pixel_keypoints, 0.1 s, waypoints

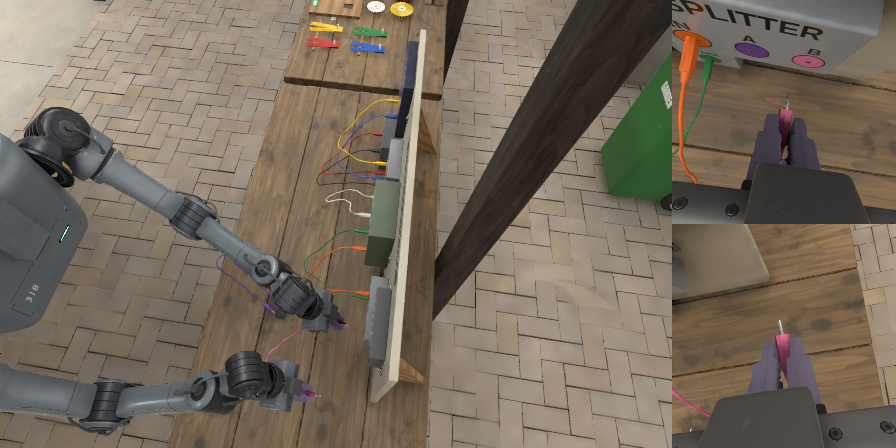R -70 386 919, 49 48 72, -16 87 -47, 11. L 4 259 1054, 49 48 73, -15 87 -47, 11. Base. Camera 1242, 0 -48 -88

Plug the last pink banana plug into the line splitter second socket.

R437735499469742497467757503 L481631500504658502505647498 B500500500
